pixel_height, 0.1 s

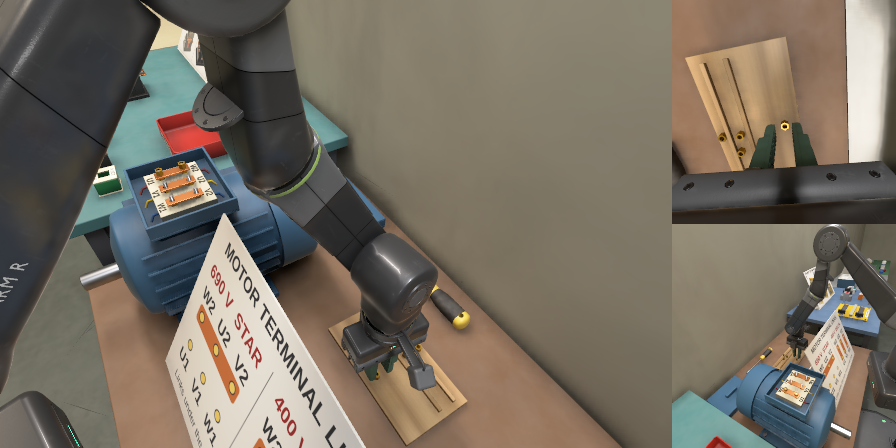R 72 586 284, 0 100 0, -90 0 -44, 19. Base. Camera 629, 1 70 71, 100 -1 0

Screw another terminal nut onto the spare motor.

R378368039500501500500 B500500500
